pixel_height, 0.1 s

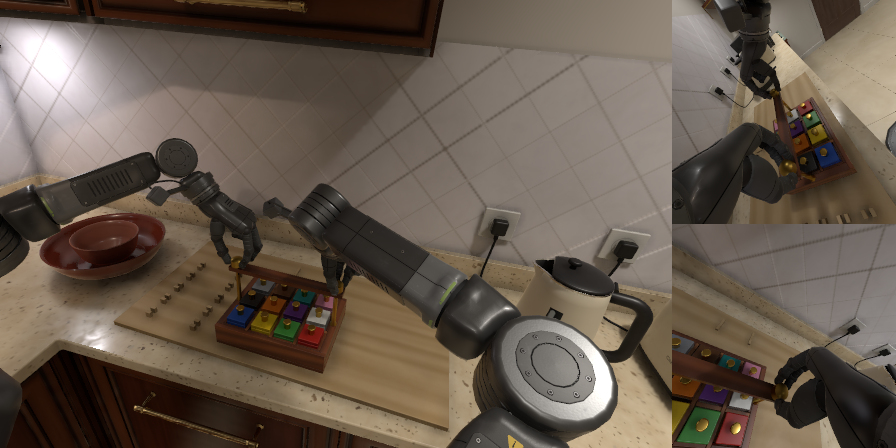R 36 422 519, -1 100 -1, 50 1 87, 15, tips 11 32 123, 25 62 125, 7 63 125, -10 41 57, -21 41 52. L -171 421 578, 0 100 0, -99 0 11, 16, tips 17 -31 124, 23 -62 125, 5 -62 125, -10 -41 57, -22 -41 52. Base. Camera 588, 4 49 87, 100 -8 0

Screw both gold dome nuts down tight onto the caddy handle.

R336283167500513499485t508518494i497490496m499491496r499501499l500501499 L236258168500513500485t497482494i498510497m500509496r500498499l501501500 B500500500
